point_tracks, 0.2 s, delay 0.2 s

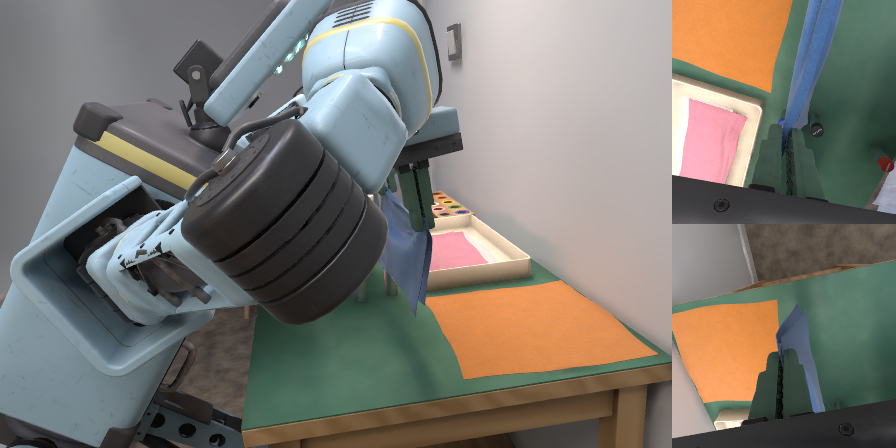R 102 -6 582, 23 93 28, -97 26 -5, 2. L 80 -61 779, 22 93 28, -97 25 -6, 7. Base. Camera 1178, -11 -96 -27
0: (401.4, 117.8, 0.548)
1: (429.8, 215.7, 0.583)
2: (411.9, 220.5, 0.581)
10: (369.9, 109.1, 0.746)
11: (377.2, 186.5, 0.778)
12: (393.3, 182.5, 0.780)
base: (0.000, 0.000, 0.000)

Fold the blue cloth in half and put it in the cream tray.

0: (401.0, 117.8, 0.548)
1: (428.5, 215.9, 0.582)
2: (412.4, 220.2, 0.581)
10: (369.6, 109.0, 0.746)
11: (377.1, 186.4, 0.778)
12: (393.0, 182.4, 0.780)
